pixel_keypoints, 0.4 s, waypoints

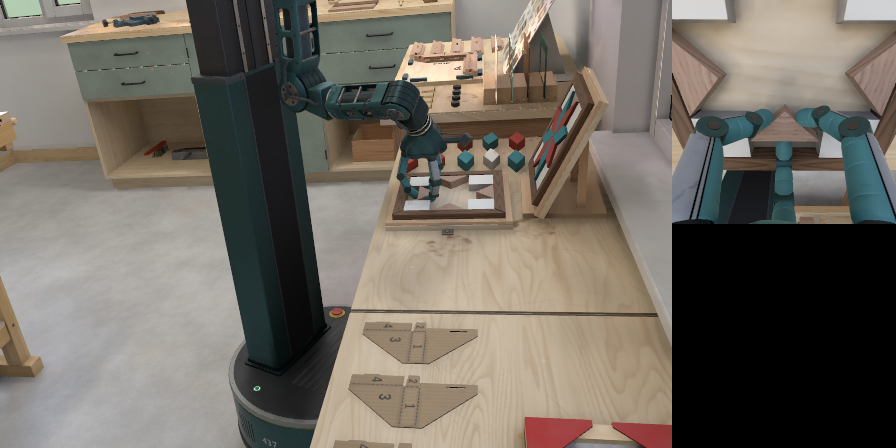R 201 -71 1494, 11 89 44, -65 40 -65, 29, tips 0 -22 152, 21 12 152, -19 11 152. Base. Camera 635, -11 -90 -43

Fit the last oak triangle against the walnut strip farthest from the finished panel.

R585375500595444501581458499t500497500i503501500m497501500 B500500500
